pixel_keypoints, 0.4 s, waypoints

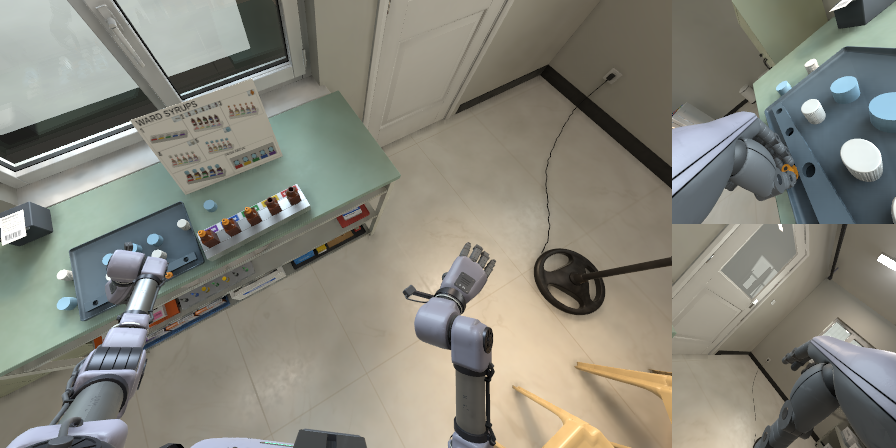R 325 111 677, 42 0 91, 49 -84 -23, 96, tips 15 -12 123, 26 105 124, 5 106 125, -16 106 122, -40 102 103. L -672 216 865, 0 36 93, 88 -44 18, 7, tips 15 -36 124, 21 -57 126, 5 -60 126, -11 -40 61, -27 -38 56. Base. Camera 916, 0 -36 -93

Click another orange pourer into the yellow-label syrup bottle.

R622572500608586500634534502t500500500 L272586494303592494298596496t502485495i499507497m500508497r500499495l500499497 B500500500
